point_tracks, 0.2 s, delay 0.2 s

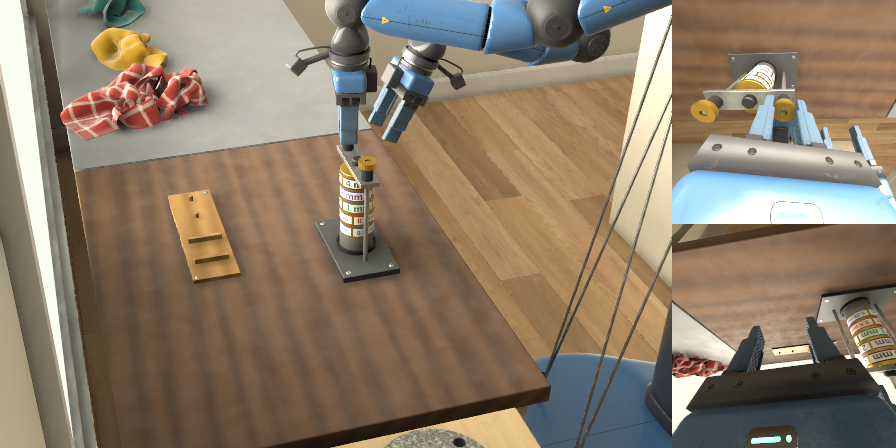R 90 -179 1898, -43 83 36, 34 52 -78, 60. L 20 -155 1727, -1 83 55, -8 -55 83, 29. Base. Camera 1028, 0 -83 -55
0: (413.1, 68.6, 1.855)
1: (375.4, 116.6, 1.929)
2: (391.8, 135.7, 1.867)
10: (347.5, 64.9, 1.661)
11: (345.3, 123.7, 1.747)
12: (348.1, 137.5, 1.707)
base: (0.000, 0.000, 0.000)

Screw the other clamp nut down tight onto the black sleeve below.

0: (412.9, 68.7, 1.855)
1: (375.2, 116.7, 1.929)
2: (391.7, 135.8, 1.867)
10: (347.3, 65.1, 1.661)
11: (342.3, 122.1, 1.753)
12: (350.9, 139.7, 1.701)
